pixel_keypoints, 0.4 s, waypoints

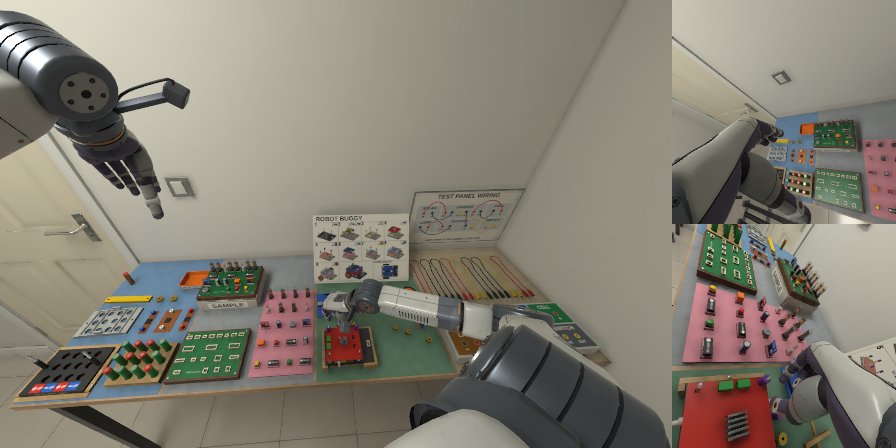R -7 327 757, -2 81 58, -85 -33 42, 11, tips 15 29 125, 15 65 126, 7 44 74, -10 40 66, -21 39 60. L -335 -47 413, 0 82 57, 61 46 -65, 96, tips 15 12 123, 21 -106 124, 4 -106 125, -13 -107 122, -28 -104 102. Base. Camera 788, 0 -82 -57

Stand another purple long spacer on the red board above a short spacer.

R506607566509641563503637555t500500500i500500500m500500500r500500500l500500500 L284358502 B500500500
